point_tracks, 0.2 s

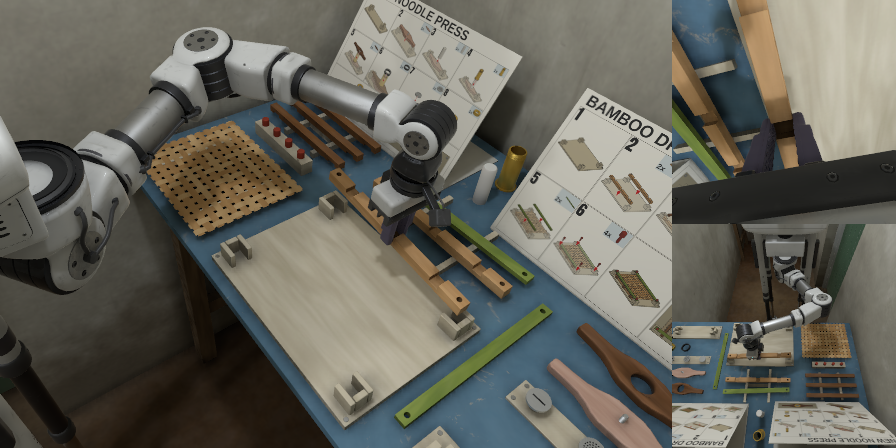R 97 15 914, -12 64 76, -79 40 -46, 21. Base. Camera 739, 7 -70 -71
0: (409.2, 182.0, 0.822)
1: (402.3, 226.7, 0.923)
2: (383.9, 236.7, 0.904)
base: (0.000, 0.000, 0.000)

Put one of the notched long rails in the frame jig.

0: (407.3, 184.7, 0.824)
1: (395.6, 231.7, 0.920)
2: (386.6, 236.6, 0.910)
